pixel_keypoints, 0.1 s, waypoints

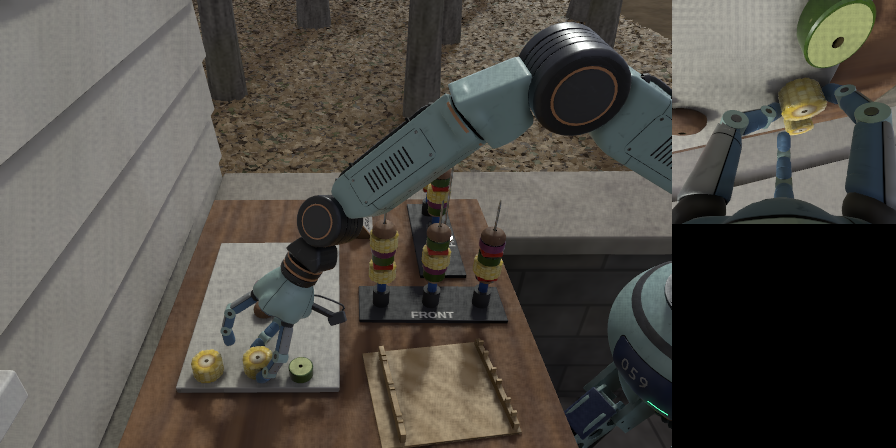R -131 196 810, -49 80 34, -45 10 -89, 50, tips 0 -9 147, 46 27 148, -33 19 147. Base. Camera 656, -1 -82 -57

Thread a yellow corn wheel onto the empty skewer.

R457545467431630461409643476t500501499i496497500m500500500 B501500500
